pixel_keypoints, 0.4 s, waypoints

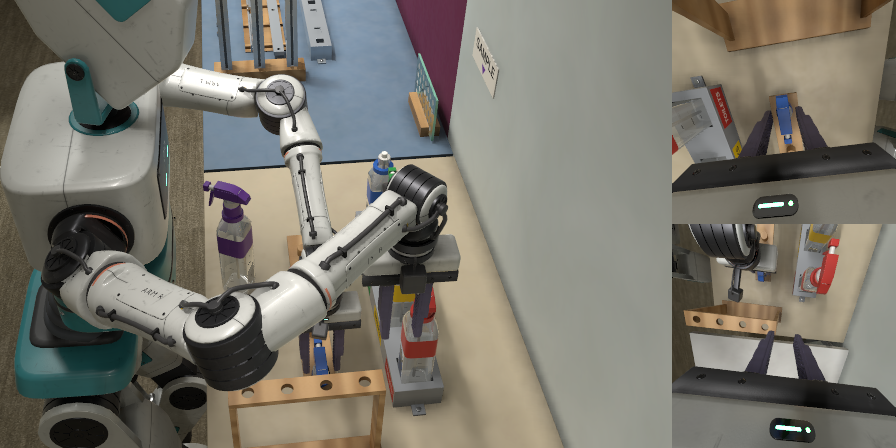R 95 151 1176, -2 73 69, 99 -5 9, 36. L -27 252 1454, -2 73 69, -99 7 -10, 44. Base. Camera 1241, 2 -73 -68

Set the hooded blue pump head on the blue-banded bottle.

R570568500 L485642500476707501493704499 B500500500
